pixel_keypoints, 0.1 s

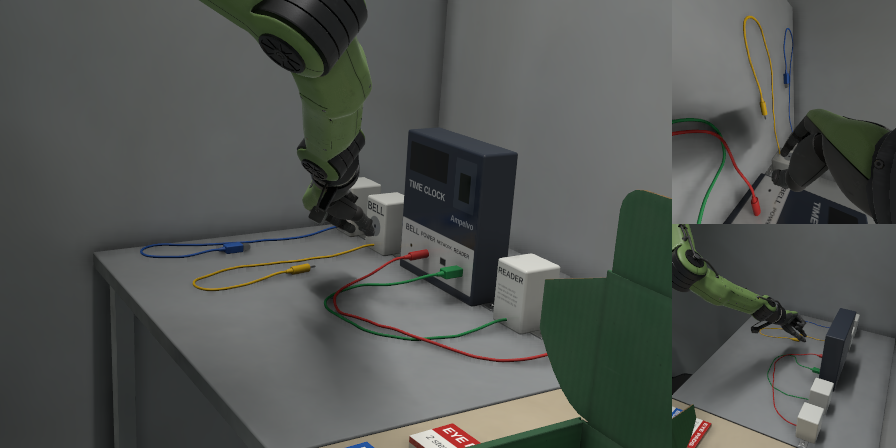R 31 5 1361, 59 52 62, -67 -11 73, 13, tips 15 27 124, 15 66 126, 6 43 74, -10 40 66. Base. Camera 484, 4 -96 -29

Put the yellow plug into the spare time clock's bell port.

R446455510501524511488517509t500500500i500500499m500501500r500500500 B500500500
